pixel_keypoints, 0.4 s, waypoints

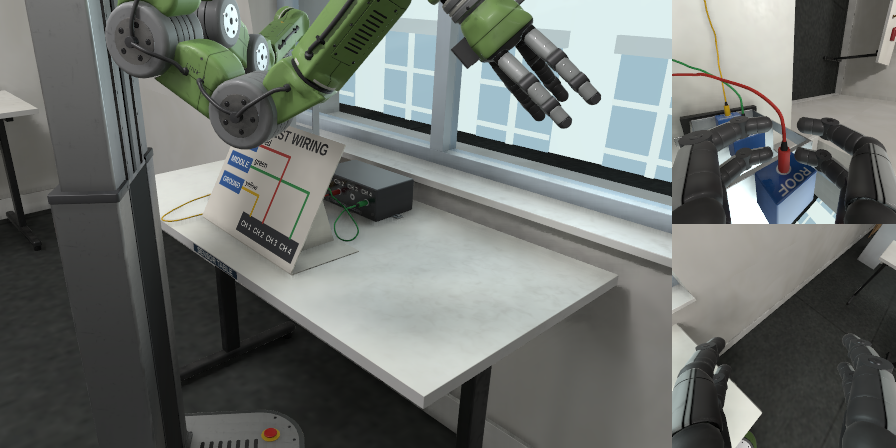R 265 -142 709, 67 74 7, -15 22 -96, 126, tips 18 -74 147, 18 74 147, -18 74 147, -18 -74 147. L -227 -392 1755, -44 52 73, -49 -82 30, 24, tips 19 20 131, 18 -20 130, -18 -19 131, -18 20 131. Base. Camera 609, 0 -92 -39

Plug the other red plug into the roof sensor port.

R655205500r500500500 L440241486422277489429296487t500501500i500499500m500499500r500501500 B500500500
